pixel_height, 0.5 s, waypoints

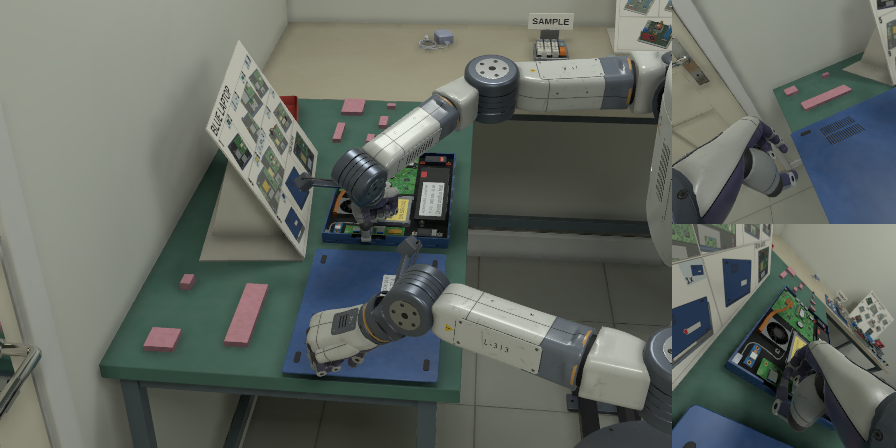R 31 914 1460, 7 100 7, 18 -8 98, 4, tips 18 32 106, 18 59 108, 7 44 69, -10 41 62, -22 40 56. L -29 857 1036, -3 94 35, 99 8 -14, 16, tips 15 -25 124, 15 -69 125, 6 -43 74, -10 -40 66, -21 -39 59. Base. Camera 929, -2 52 85, 100 4 0

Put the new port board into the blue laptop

R369236007500500500497t500502499i500497499m500500500r500500500l500500500 L336357072500500500499t500500500i501500501m500500499r500500500l500500500 B500500500
